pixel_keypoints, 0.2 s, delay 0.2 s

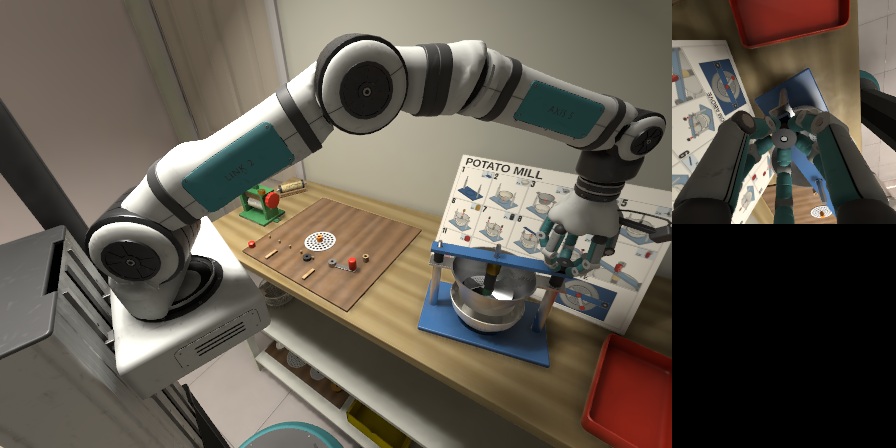R 445 73 584, 9 82 56, -94 -11 32, 25, tips 0 -21 147, 20 -7 147, 13 17 147, -12 17 147, -20 -6 147. Base. Camera 1650, -10 -82 -56

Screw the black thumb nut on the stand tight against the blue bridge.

R749477500733561495719549507t500513493i483506489m488486489r511485489l519505489 B500500500
